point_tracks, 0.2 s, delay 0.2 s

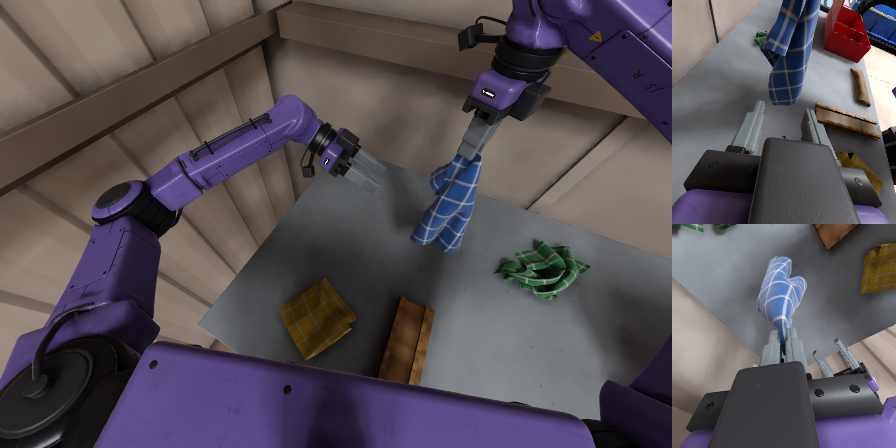R 230 -129 407, 0 55 83, -80 50 -34, 10. L 87 -103 528, 83 54 17, -34 72 -61, 50. Base. Head 9 56. Camera 601, 0 -56 -83
0: (514.4, 70.6, 0.307)
1: (475.5, 143.6, 0.412)
2: (464.9, 150.6, 0.402)
10: (329.2, 144.4, 0.508)
11: (370.4, 186.4, 0.507)
12: (378.1, 167.4, 0.549)
base: (0.000, 0.000, 0.000)
head: (0.151, 0.978)

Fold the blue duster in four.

0: (532.0, 61.2, 0.286)
1: (483.1, 141.0, 0.391)
2: (478.4, 147.8, 0.381)
10: (335.5, 147.7, 0.526)
11: (378.2, 184.0, 0.504)
12: (388.6, 163.7, 0.540)
head: (0.151, 0.976)
